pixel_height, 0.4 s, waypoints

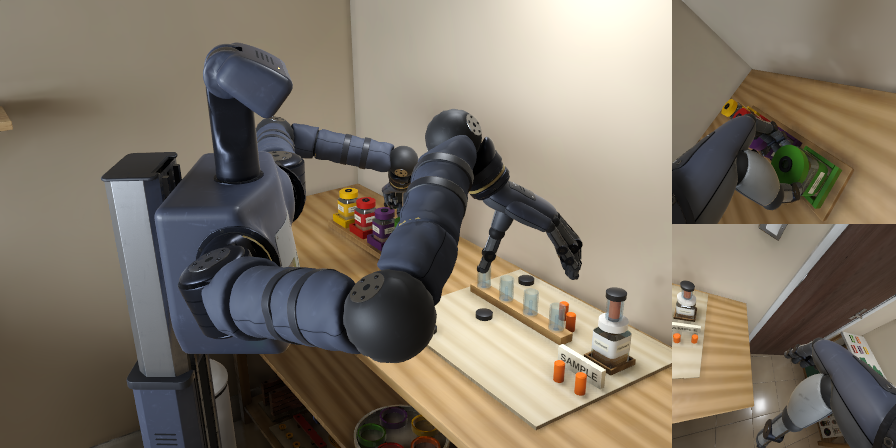R 244 468 932, 0 100 0, 100 0 -9, 96, tips 15 -12 123, 21 106 124, 4 106 125, -13 107 122, -28 104 102. L 140 735 1757, 0 100 0, 4 0 -100, 47, tips 16 -14 125, 24 -76 126, 6 -76 125, -10 -43 56, -22 -42 51. Base. Camera 857, -2 39 92, 100 5 0

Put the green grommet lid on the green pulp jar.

R525264389 L404220120499594500485t502470493i498516497m500515496r500500500l500500500 B500500500
